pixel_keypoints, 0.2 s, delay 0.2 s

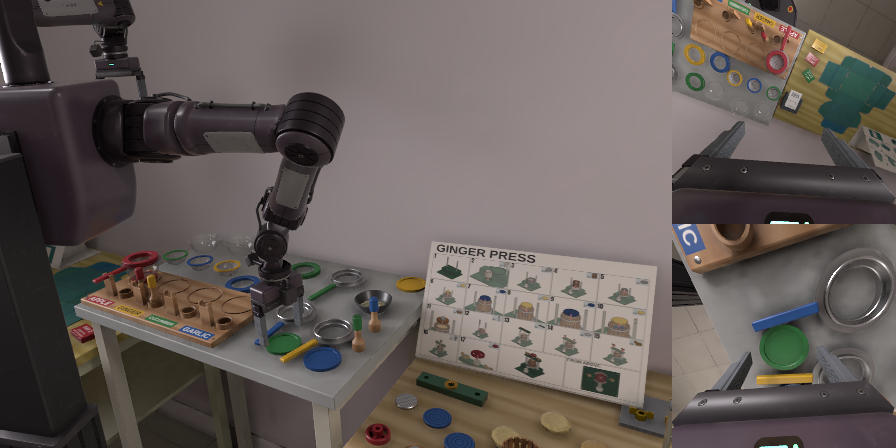R -118 231 1162, 6 94 34, 67 -29 68, 93. L -588 -337 1486, 7 94 34, -97 -2 26, 110. Base. Camera 636, -7 -94 -33

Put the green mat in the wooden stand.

R440594507427685506464651506 L281252501270320500310318500 B500500500
